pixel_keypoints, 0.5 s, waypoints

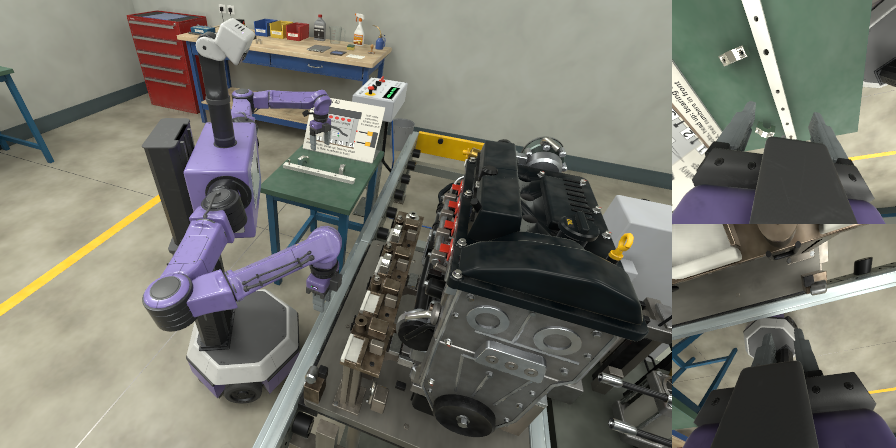R -37 209 932, -5 78 63, -40 56 -73, 30. L -76 -380 1660, -5 79 62, -71 41 -57, 78. Base. Camera 920, 5 -78 -62

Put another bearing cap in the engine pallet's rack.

R486568500489604500481624500 L467358602459393602475387593
